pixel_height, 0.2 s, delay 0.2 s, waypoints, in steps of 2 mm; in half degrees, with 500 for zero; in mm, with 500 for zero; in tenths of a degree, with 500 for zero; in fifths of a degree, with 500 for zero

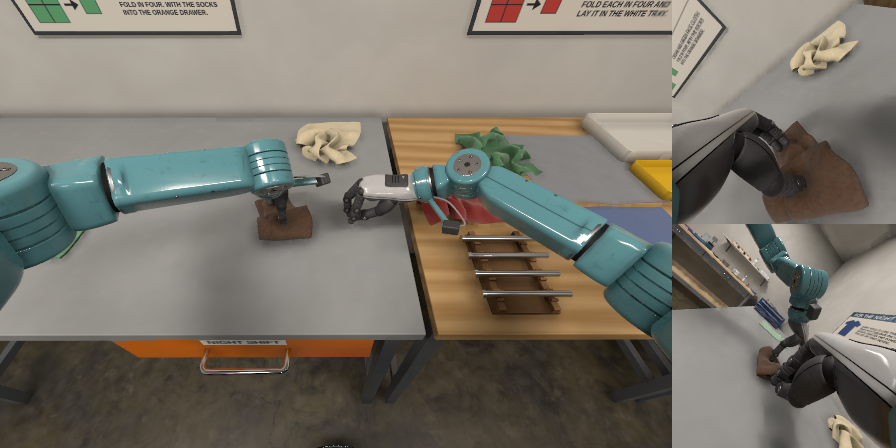R 35 427 394, -49 87 7, -86 -50 12, 0, tips 10 43 121, 22 48 125, 3 51 126. L -128 456 445, 0 100 1, 40 1 -92, 50, tips 15 -14 124, 21 -79 125, 4 -79 125. Base. Head 0 49. Camera 1316, 0 75 66, 100 0 0

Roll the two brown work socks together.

R352216444t499500500i500501501m500499499 L277207430506499502498t500498500i500501500m500500500 B499500500
